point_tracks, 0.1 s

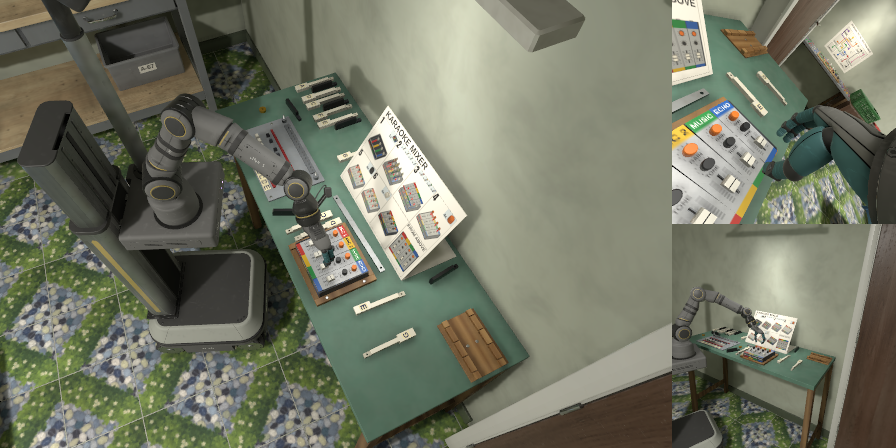R -35 78 1246, -1 51 86, 45 77 -46, 40, tips 12 13 104, 20 65 105, 6 66 105. Base. Camera 1247, 1 -51 -86
0: (321.1, 229.6, 1.143)
1: (317.3, 243.0, 1.259)
2: (326.8, 260.6, 1.232)
3: (0.012, 0.013, 0.104)
4: (0.020, 0.065, 0.105)
5: (0.006, 0.066, 0.105)
base: (0.000, 0.000, 0.000)

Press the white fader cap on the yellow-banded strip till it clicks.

done
